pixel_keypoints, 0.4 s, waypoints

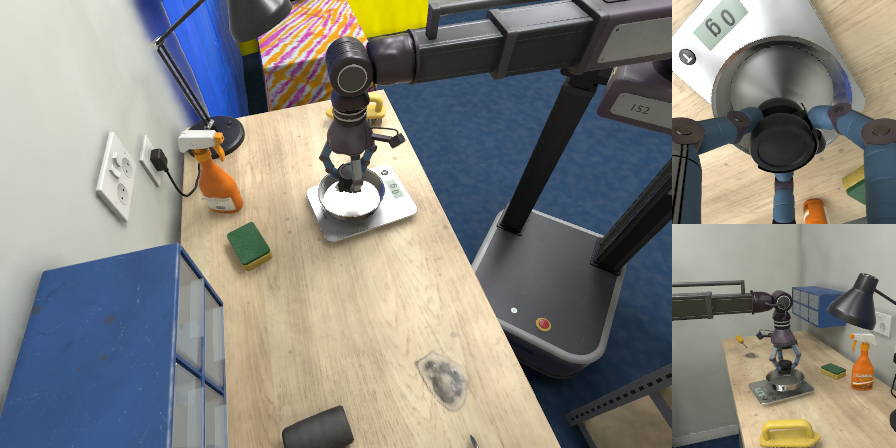R 33 -101 806, 5 61 79, -75 55 -37, 44, tips 0 -28 145, 26 16 145, -27 16 146. Camera 693, -8 -59 -80

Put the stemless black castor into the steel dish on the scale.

R514377532523432525506450532t500509497i481493492m521491491
